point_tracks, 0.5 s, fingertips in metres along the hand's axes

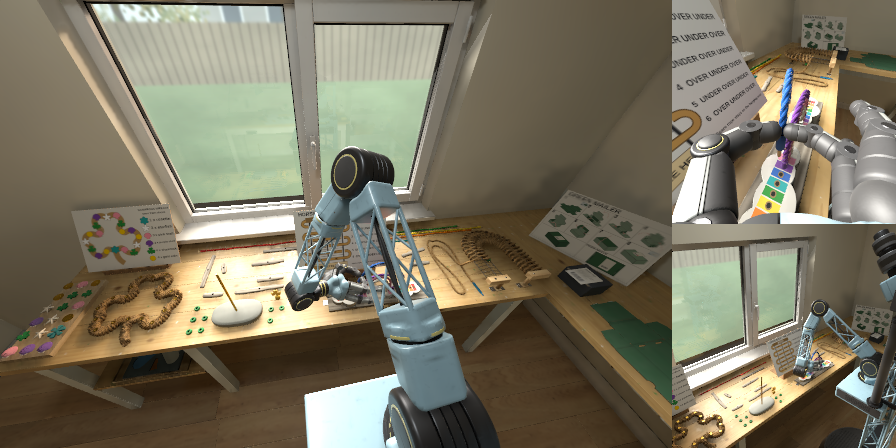R 106 216 914, 83 -8 55, 49 56 -66, 1, tips 0 -15 160, 30 95 176, 0 10 161, -30 95 176. Base. Camera 907, 0 -76 -65
0: (336.5, 282.8, 0.848)
1: (359.4, 274.2, 0.921)
2: (362.4, 278.0, 0.907)
3 thumb: (0.000, -0.015, 0.160)
4 index: (0.030, 0.095, 0.176)
5 middle: (0.000, 0.010, 0.161)
6 ring: (-0.030, 0.095, 0.176)
base: (0.000, 0.000, 0.000)

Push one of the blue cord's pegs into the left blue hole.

0: (333.4, 296.0, 0.893)
1: (357.3, 282.8, 0.946)
2: (359.9, 286.3, 0.932)
3 thumb: (0.000, -0.009, 0.156)
4 index: (0.030, 0.111, 0.167)
5 middle: (0.000, 0.002, 0.157)
6 ring: (-0.030, 0.111, 0.167)
